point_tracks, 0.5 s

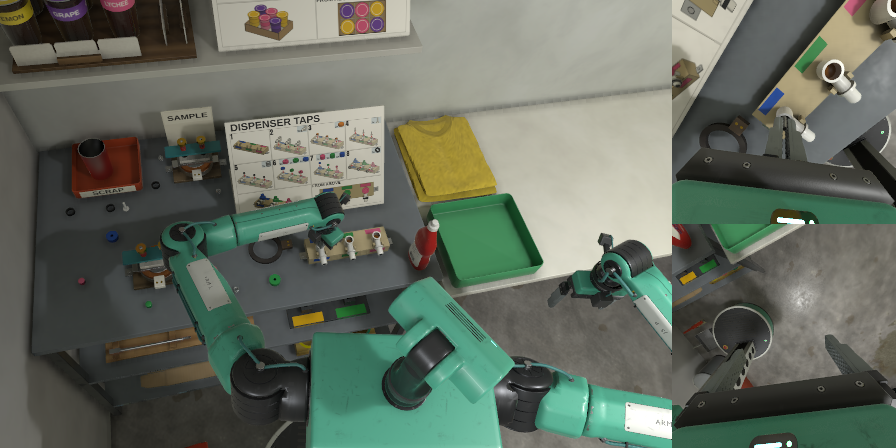R 561 183 1264, -10 52 85, 100 5 9, 110. L -45 53 1581, -12 43 89, 68 69 -25, 5. Base. Camera 1453, 10 -52 -85
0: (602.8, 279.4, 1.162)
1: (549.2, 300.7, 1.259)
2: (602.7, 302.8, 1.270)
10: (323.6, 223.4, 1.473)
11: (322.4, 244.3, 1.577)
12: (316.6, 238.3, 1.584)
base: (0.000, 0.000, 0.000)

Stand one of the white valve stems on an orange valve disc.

0: (602.7, 279.3, 1.163)
1: (549.2, 300.6, 1.259)
2: (602.7, 302.8, 1.270)
10: (323.6, 223.5, 1.473)
11: (323.8, 245.8, 1.576)
12: (315.2, 236.9, 1.585)
